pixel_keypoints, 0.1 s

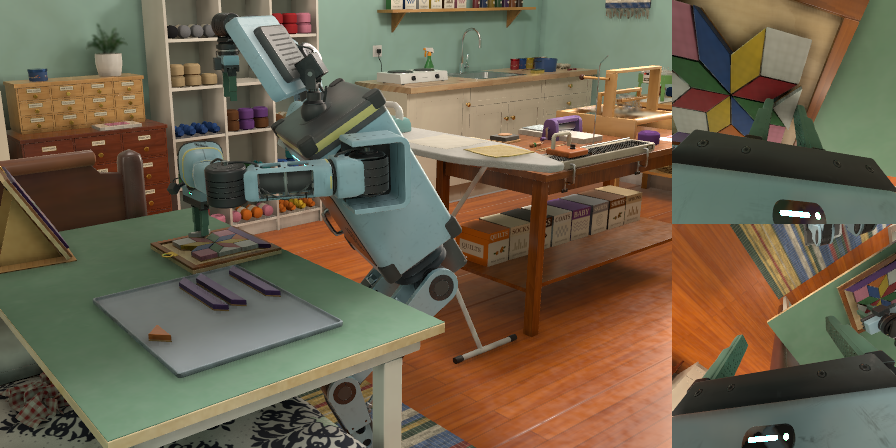R -325 -396 2277, 1 96 28, 29 27 -92, 110. L -371 15 2046, 1 96 28, -60 -22 77, 30. Base. Camera 1455, -1 -96 -28

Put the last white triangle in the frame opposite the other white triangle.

R392247500 L364447498363508497370513500 B500500500
